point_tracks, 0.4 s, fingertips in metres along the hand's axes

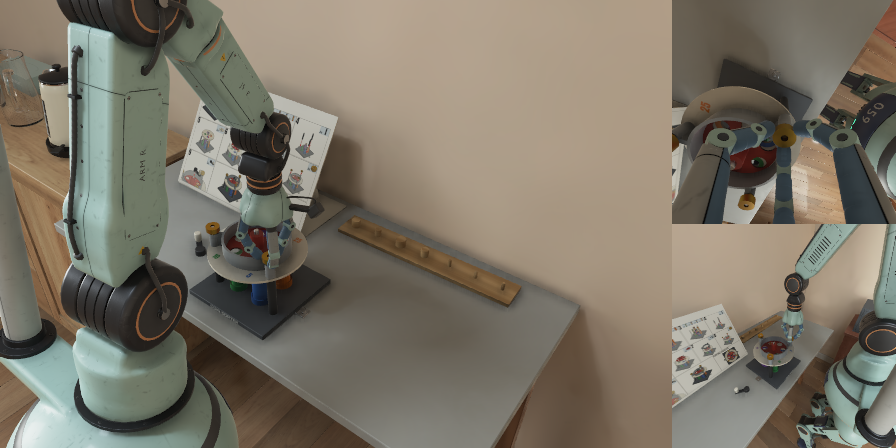R -122 56 1079, -2 80 60, -68 43 -59, 25, tips 0 -20 147, 18 10 147, -18 10 146. Base. Camera 847, 1 -80 -59
0: (264.8, 199.4, 1.007)
1: (277.6, 247.8, 1.092)
2: (259.1, 259.1, 1.065)
3 thumb: (0.000, -0.020, 0.147)
4 index: (0.018, 0.010, 0.147)
5 middle: (-0.018, 0.010, 0.146)
base: (0.000, 0.000, 0.000)

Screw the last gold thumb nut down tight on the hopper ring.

0: (264.7, 199.5, 1.007)
1: (275.4, 251.3, 1.084)
2: (261.5, 255.4, 1.074)
3 thumb: (0.000, -0.011, 0.143)
4 index: (0.005, 0.003, 0.140)
5 middle: (-0.006, 0.003, 0.140)
